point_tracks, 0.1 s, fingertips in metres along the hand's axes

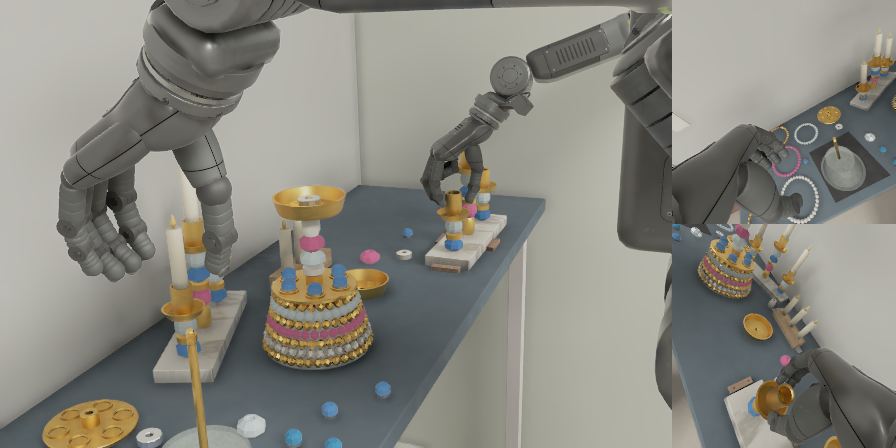R 208 -47 1367, 6 95 32, -99 10 -12, 35, tips 15 23 124, 24 73 125, 6 73 126, -10 42 57, -22 41 52. L -109 18 533, 13 87 48, 91 9 -40, 47, tips 15 -16 124, 21 -78 126, 4 -78 125, -12 -78 122, -27 -80 109. Base. Camera 518, -5 -95 -32
0: (453.8, 128.4, 1.329)
1: (469.7, 194.7, 1.371)
2: (439.0, 197.7, 1.364)
3 thumb: (0.015, 0.023, 0.124)
4 index: (0.024, 0.073, 0.125)
5 middle: (0.006, 0.073, 0.126)
6 ring: (-0.010, 0.042, 0.057)
7 little: (-0.022, 0.041, 0.052)
10: (129.7, 81.8, 0.476)
11: (216.3, 255.5, 0.520)
12: (134.1, 244.9, 0.547)
13 thumb: (0.015, -0.016, 0.124)
14 index: (0.021, -0.078, 0.126)
15 middle: (0.004, -0.078, 0.125)
16 ring: (-0.012, -0.078, 0.122)
17 little: (-0.027, -0.080, 0.109)
base: (0.000, 0.000, 0.000)

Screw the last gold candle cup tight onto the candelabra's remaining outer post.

0: (453.1, 128.4, 1.329)
1: (466.8, 193.3, 1.379)
2: (440.2, 199.0, 1.355)
3 thumb: (0.015, 0.022, 0.124)
6 ring: (-0.010, 0.041, 0.063)
7 little: (-0.021, 0.040, 0.057)
10: (129.2, 81.9, 0.475)
11: (216.1, 255.5, 0.520)
12: (133.7, 244.9, 0.547)
13 thumb: (0.015, -0.015, 0.124)
base: (0.000, 0.000, 0.001)
